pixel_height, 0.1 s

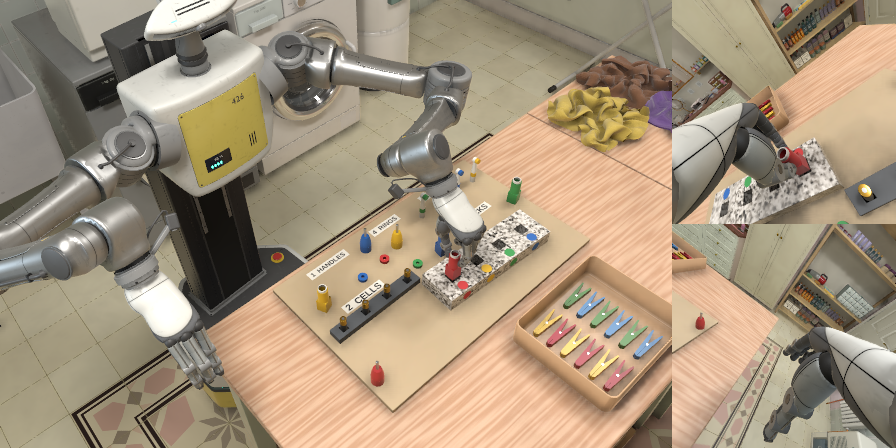R -278 827 515, 0 100 0, 64 0 -76, 104, tips 9 -10 133, 25 112 135, 7 113 135, -11 113 131. L 187 966 792, 1 100 -2, -65 2 76, 8, tips 16 -33 134, 17 -66 135, 7 -49 68, -12 -46 60. Base. Camera 1076, -4 73 68, 100 6 0

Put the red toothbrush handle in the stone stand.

R192345249 L455258106500503500492t501486496i502514495m500501500r500500500 B500500500
